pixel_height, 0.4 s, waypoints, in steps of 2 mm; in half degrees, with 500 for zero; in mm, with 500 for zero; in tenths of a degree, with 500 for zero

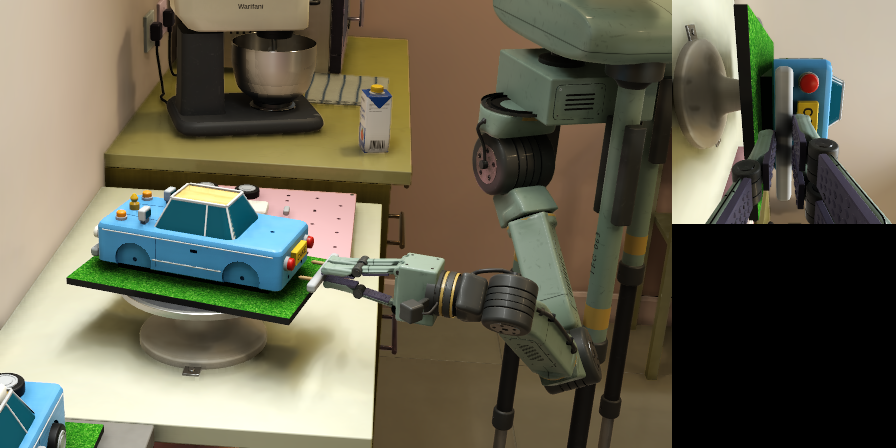R 32 671 1431, -95 0 30, 0 -100 0, 12. Base. Camera 1662, 2 38 92, 100 -5 0

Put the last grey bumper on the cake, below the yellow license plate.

R328273495500500500488
